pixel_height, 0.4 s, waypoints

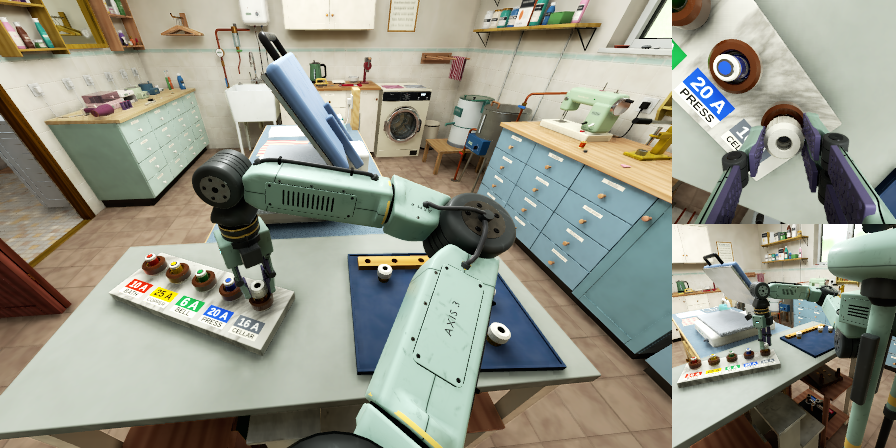R -165 410 330, 0 100 0, 84 0 55, 34. Base. Camera 504, 0 60 80, 100 0 0

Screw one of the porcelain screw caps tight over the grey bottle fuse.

R257284094500603500495 B500500500
